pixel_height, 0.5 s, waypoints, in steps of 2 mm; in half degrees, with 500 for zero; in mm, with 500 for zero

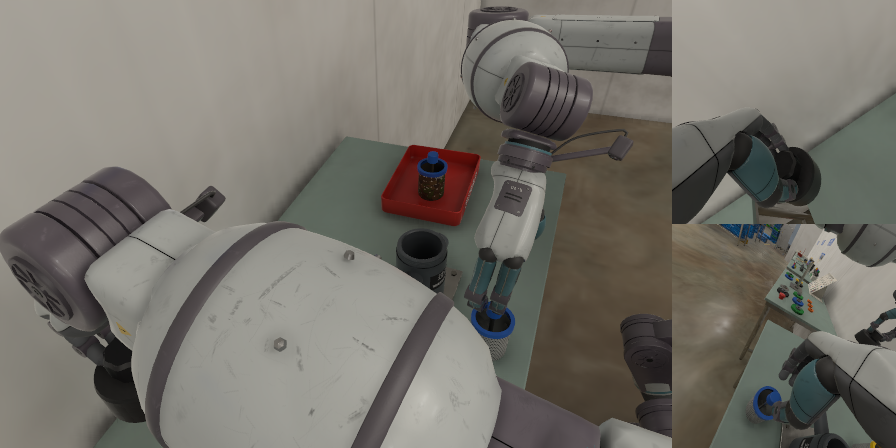R 185 521 437, 0 100 0, -57 0 -82, 38, tips 21 29 153, 30 87 154, 5 87 154. L -265 425 295, 0 100 -1, 88 -1 -47, 45, tips 22 -25 153, 30 -92 155, 6 -90 154. Camera 1448, -6 66 75, 100 9 0

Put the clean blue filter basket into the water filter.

R499290458499500500493t500504500i500497500m500496500 L127351512500500500485t502473493i499519496m501508498
